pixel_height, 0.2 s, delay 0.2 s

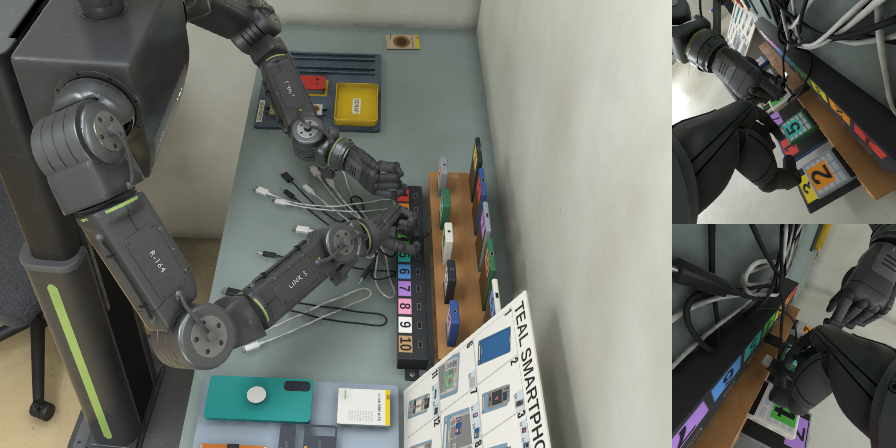R 158 1039 994, 92 38 -5, 5 0 100, 4, tips 15 27 91, 15 50 92, 5 38 55, -9 35 49, -18 34 44. L 136 1004 1118, 98 14 13, -13 0 99, 13, tips 14 -22 90, 14 -57 92, 5 -37 62, -8 -34 55, -18 -33 50. Base. Camera 1109, 0 71 71, 100 0 0

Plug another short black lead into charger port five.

R427242063502502495496t501506497i501494497m500500498r500501499l500501499 L406179105500500500501t500500500i499500500m500500500r500500500l500500500 B500500500
